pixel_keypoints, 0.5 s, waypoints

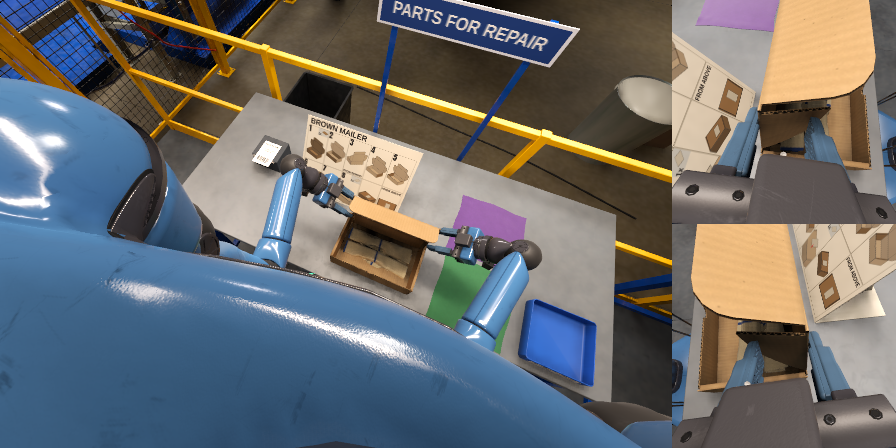R 302 47 796, -65 -12 75, 40 -89 21, 47. L 48 -57 840, 75 45 49, -40 89 -20, 47. Base. Camera 962, 0 -40 -92

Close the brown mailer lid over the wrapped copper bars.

R631561503589551514596525495 L478469503507501513513476496 B500500500
